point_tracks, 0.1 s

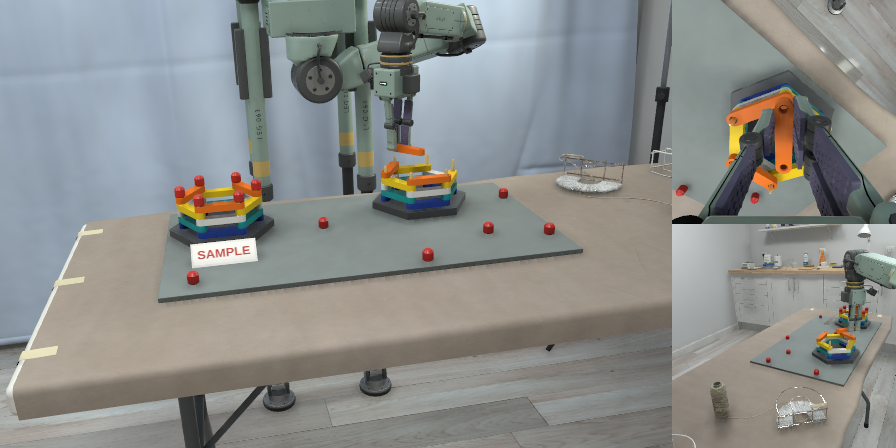R 123 -171 1381, 3 93 36, 65 -29 70, 17. Base. Camera 470, -4 -93 -36
0: (395.3, 79.7, 1.338)
1: (389.8, 141.0, 1.368)
2: (400.5, 137.3, 1.394)
base: (0.000, 0.000, 0.000)

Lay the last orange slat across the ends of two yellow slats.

0: (418.2, 79.2, 1.344)
1: (414.9, 139.3, 1.380)
2: (421.3, 137.4, 1.393)
